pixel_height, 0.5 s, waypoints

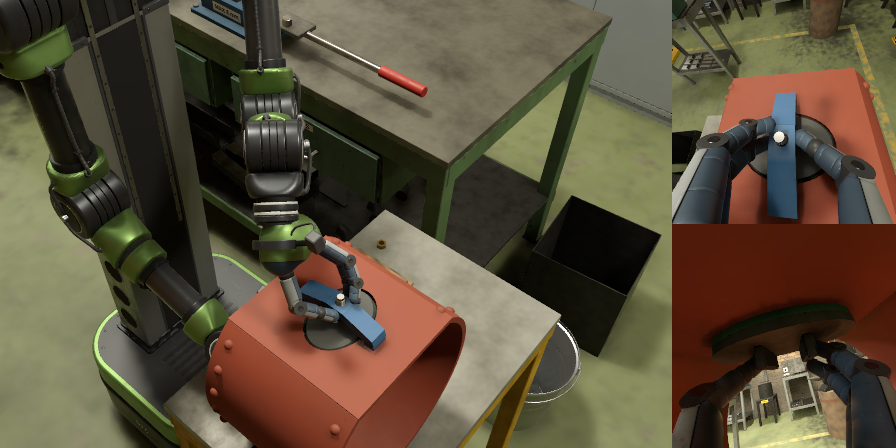R 11 897 625, 61 -58 -54, -57 15 -81, 43, tips 0 -27 143, 12 34 146, -12 32 147. L 12 819 615, 61 72 -33, -66 23 -72, 20, tips 0 19 145, 12 -18 146, -12 -19 146. Base. Camera 1169, 1 73 68, 100 -1 0

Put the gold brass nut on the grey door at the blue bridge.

R339326278499500499486t500525491i500473493m500475492 L338302349500500500606t500556500i500444500m500445500 B500500500
